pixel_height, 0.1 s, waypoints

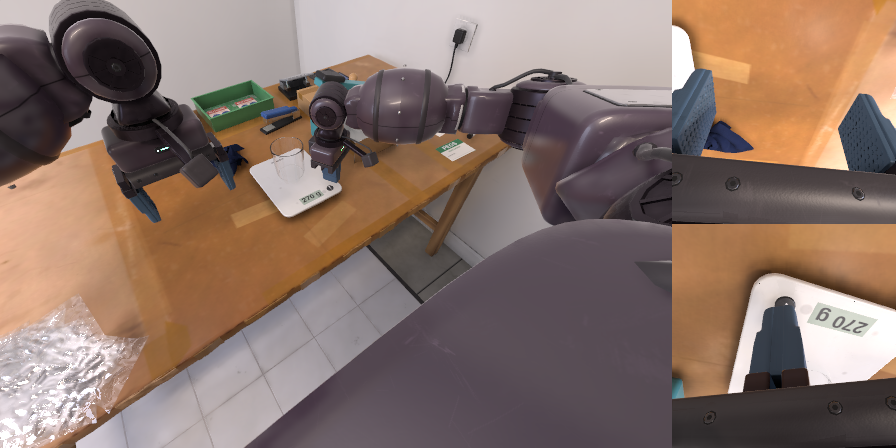R -11 439 499, 0 100 1, -43 1 -90, 0. L -204 267 271, 0 100 0, -81 0 -59, 94. Camera 502, 0 78 62, 100 0 0

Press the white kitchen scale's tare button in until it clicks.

R343164110500500500540 L189190236
